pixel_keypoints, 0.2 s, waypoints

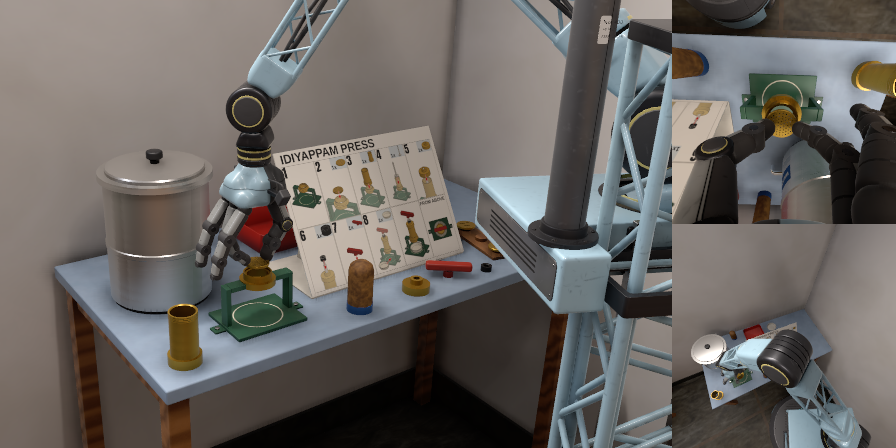R -149 52 1499, -3 92 39, -82 20 -54, 22, tips 0 -24 175, 30 95 176, 0 21 177, -30 94 176. Camera 768, 3 -92 -38

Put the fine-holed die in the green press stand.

R418454501426542498413547504t500508497i500500500m500488496r500500500
